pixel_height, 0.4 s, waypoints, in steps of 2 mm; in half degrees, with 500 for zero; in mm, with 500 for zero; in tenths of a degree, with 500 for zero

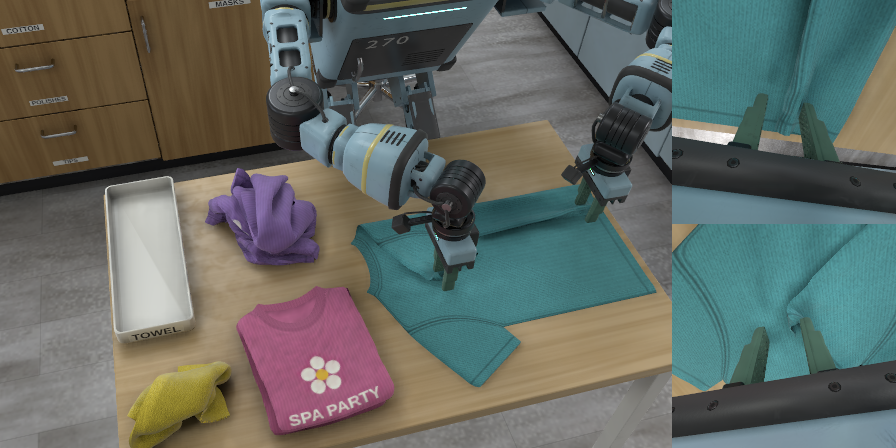R 199 1016 782, 1 100 -3, -25 3 97, 34. L 487 1016 944, -2 100 5, -24 -6 97, 34. Base. Camera 1828, 1 75 66, 100 -1 0

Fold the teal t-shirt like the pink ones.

R448277412492500498508 L594212411494500498505
